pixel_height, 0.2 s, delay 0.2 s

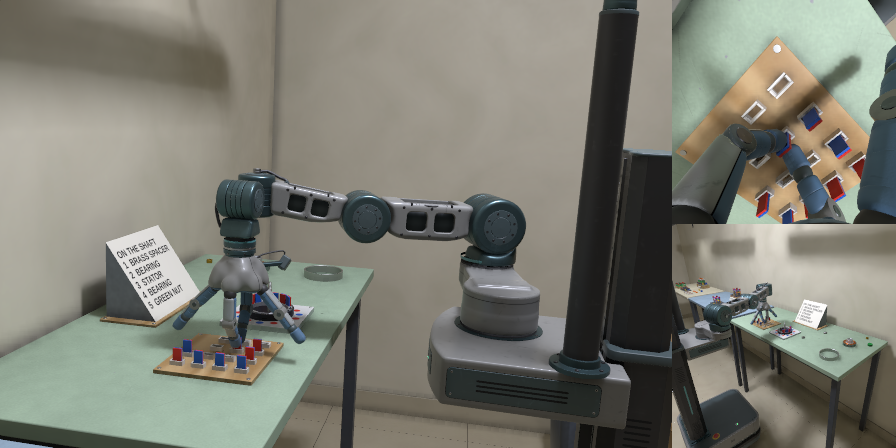R -166 417 1163, 0 100 0, -20 0 -98, 2, tips 0 -9 158, 119 0 142, 0 11 158, -119 0 142. Base. Camera 456, 1 16 99, 100 -5 0

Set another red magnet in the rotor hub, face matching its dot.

R237318070501506500498t500508496i489500508m500491495r510500507 B500500500
